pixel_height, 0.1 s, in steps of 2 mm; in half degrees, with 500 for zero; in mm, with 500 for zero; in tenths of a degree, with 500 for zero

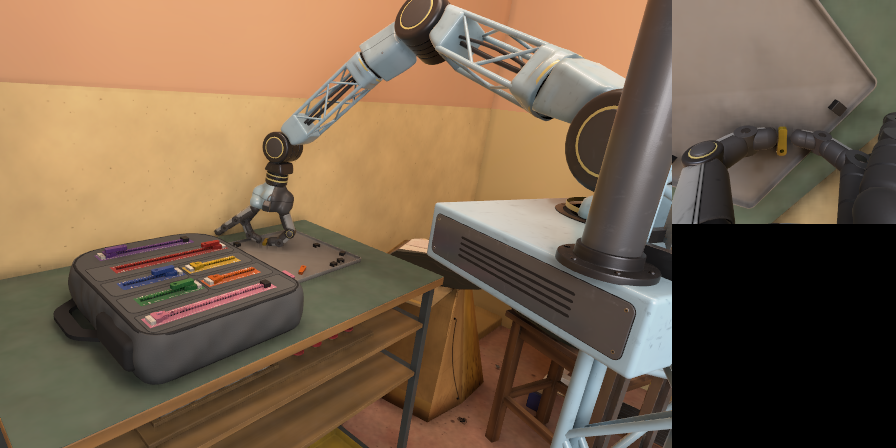R -161 454 1190, -14 99 2, -98 -14 10, 15, tips 0 -20 157, 30 125 157, 0 19 160, -30 123 158. Base. Camera 1184, 3 30 95, 100 -9 0

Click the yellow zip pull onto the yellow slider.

R263242364500500500496t500502501i500500500m500496500r500501499 B500500500
